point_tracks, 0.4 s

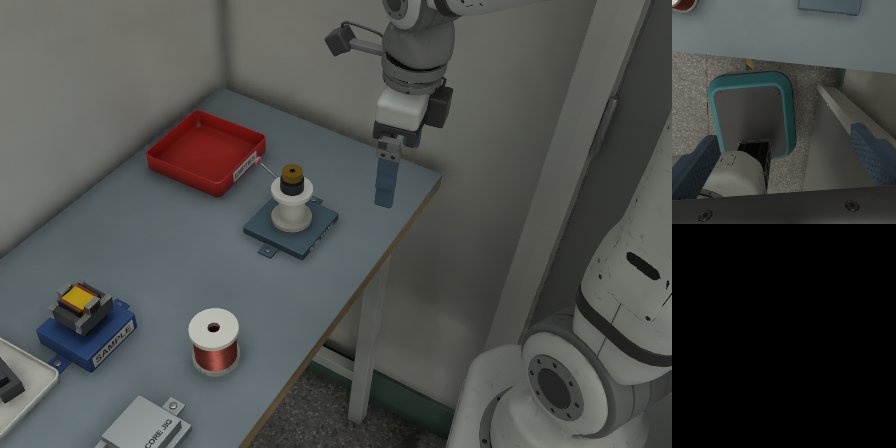R 75 -70 884, -5 71 70, 33 -65 69, 110. Base. Camera 821, 5 -71 -70
0: (410.6, 78.9, 0.800)
1: (382.3, 198.2, 0.839)
2: (412.1, 133.7, 0.928)
base: (0.000, 0.000, 0.000)

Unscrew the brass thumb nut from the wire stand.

0: (385.0, 79.0, 0.829)
1: (345.3, 173.3, 0.894)
2: (403.6, 150.6, 0.931)
base: (-0.001, 0.000, 0.000)
